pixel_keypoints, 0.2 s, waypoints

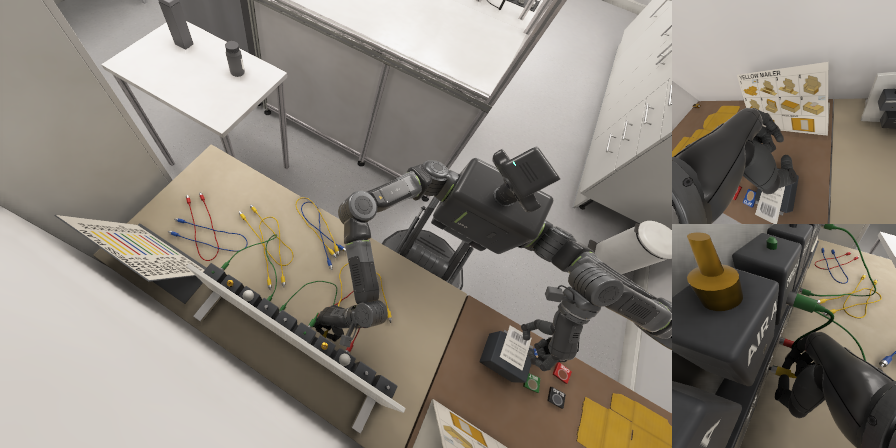R -35 359 1011, -19 77 61, -84 -45 31, 1, tips 16 35 106, 18 57 108, 6 45 63, -10 43 56, -22 42 51. L 468 302 777, -37 42 83, -5 -90 43, 12, tips 17 -28 106, 17 -66 108, 7 -43 74, -10 -40 66, -22 -39 59. Base. Camera 1105, 9 -44 -89

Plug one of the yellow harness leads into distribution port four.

R494635496488671496486668493t504519488i504481487m500499502r500500500l500500500 L735673500684669502689694498t500500500i500501501m500500500r500500500l500500500 B500500501
